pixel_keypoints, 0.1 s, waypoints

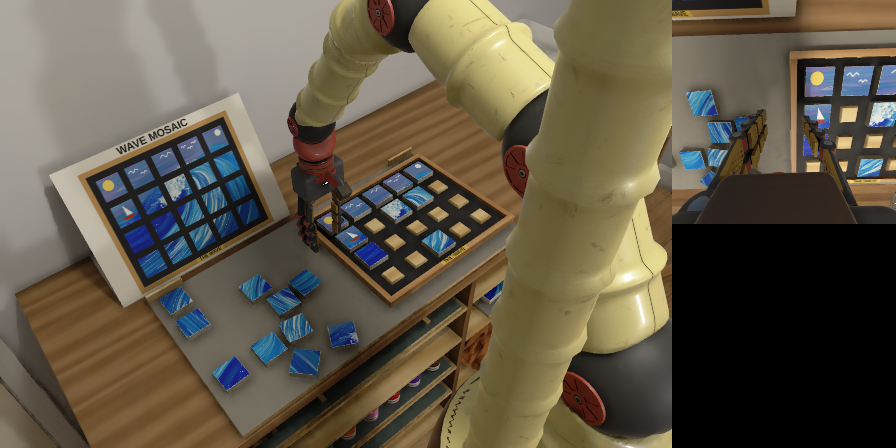R -26 16 1187, 5 71 70, 77 -48 42, 56. Base. Camera 940, -5 -71 -70

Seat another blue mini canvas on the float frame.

R440475473431554474464524477 B500499500
